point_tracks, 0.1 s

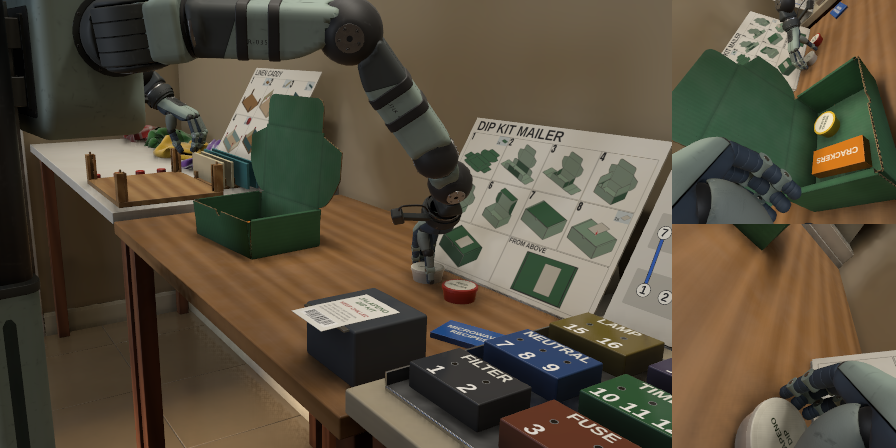R 156 80 1219, 1 97 25, -12 -25 96, 77, tips 13 -5 105, 18 83 105, 3 84 105, -11 85 102. L -332 -170 1540, 12 97 21, -94 5 33, 20, tips 13 -23 104, 17 -55 105, 3 -56 106, -11 -56 102. Base. Camera 1198, 0 -97 -25
0: (425.1, 202.3, 1.189)
1: (430.2, 277.5, 1.172)
2: (417.0, 260.4, 1.265)
3: (0.013, -0.005, 0.105)
4: (0.018, 0.083, 0.105)
5: (0.003, 0.084, 0.105)
6: (-0.011, 0.085, 0.102)
10: (176.9, 92.3, 1.514)
11: (178.3, 147.4, 1.546)
12: (194.0, 145.9, 1.533)
13: (0.013, -0.023, 0.104)
14: (0.017, -0.055, 0.105)
15: (0.003, -0.056, 0.106)
16: (-0.011, -0.056, 0.102)
base: (0.000, 0.000, 0.000)

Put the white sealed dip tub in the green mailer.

0: (425.1, 202.2, 1.188)
1: (429.5, 276.5, 1.176)
2: (417.5, 261.0, 1.261)
3: (0.013, -0.001, 0.104)
4: (0.018, 0.079, 0.105)
5: (0.003, 0.080, 0.105)
6: (-0.011, 0.081, 0.102)
10: (177.0, 92.3, 1.515)
11: (178.5, 147.4, 1.546)
12: (194.0, 145.9, 1.533)
13: (0.013, -0.023, 0.105)
